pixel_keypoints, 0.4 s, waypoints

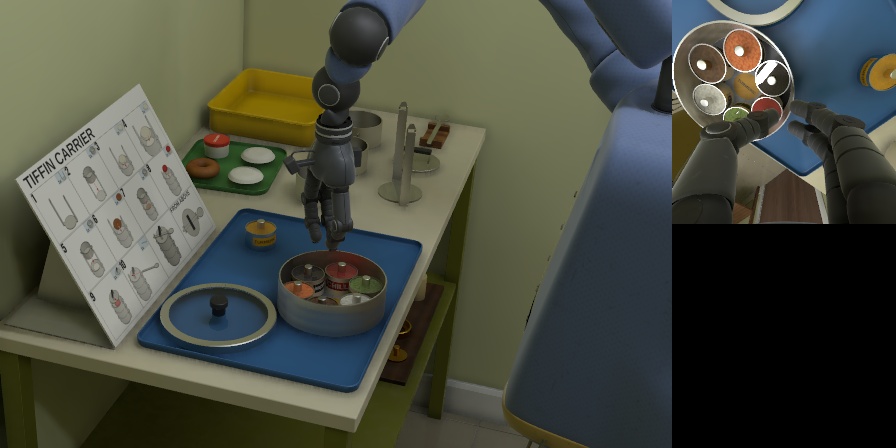R -13 17 1888, -5 88 47, -39 -45 80, 11, tips 0 -18 176, 15 17 179, -15 16 178. Camera 1011, 6 -88 -47

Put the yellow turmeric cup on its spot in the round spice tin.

R430375552428472551428462550t500500500i500500500m500500500
